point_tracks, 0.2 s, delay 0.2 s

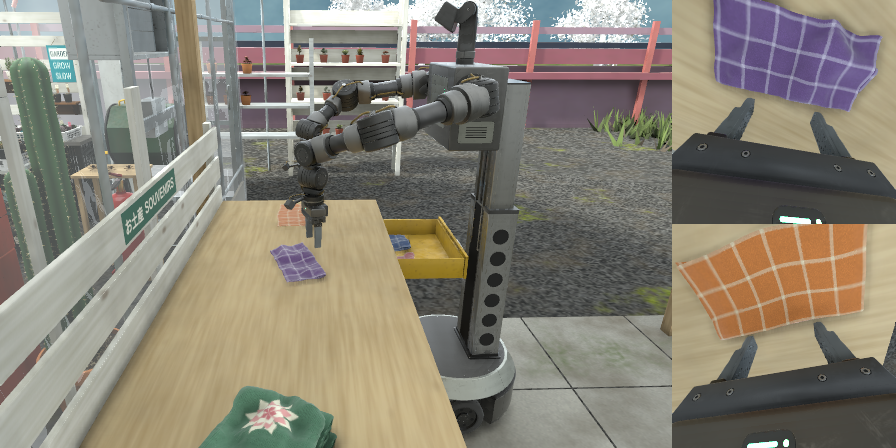R -121 -104 1995, 0 93 36, -5 -36 93, 80. L -73 48 1560, -1 93 36, -35 -34 88, 79. Base. Camera 1486, 0 -93 -36
0: (305.3, 169.8, 1.952)
1: (305.9, 201.8, 1.948)
2: (305.9, 194.4, 2.041)
10: (312.1, 202.7, 1.517)
11: (308.0, 232.4, 1.603)
12: (317.3, 243.6, 1.516)
base: (0.000, 0.000, 0.000)

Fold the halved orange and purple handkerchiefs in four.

0: (304.9, 177.5, 1.969)
1: (305.7, 209.2, 1.965)
2: (305.4, 201.6, 2.058)
10: (311.0, 215.4, 1.535)
11: (307.2, 244.0, 1.621)
12: (316.1, 255.8, 1.534)
